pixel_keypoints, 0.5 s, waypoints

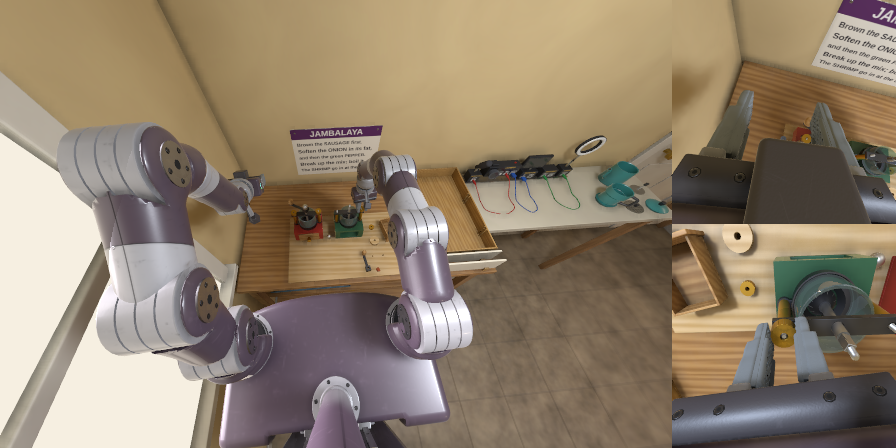R 112 -71 982, 0 53 85, -97 20 -12, 24. L -273 -142 725, -13 -39 91, 99 -13 8, 60. Base. Camera 1840, 0 -52 -85

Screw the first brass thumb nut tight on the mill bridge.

R527447501527477492522471510 L406447500 B500500500
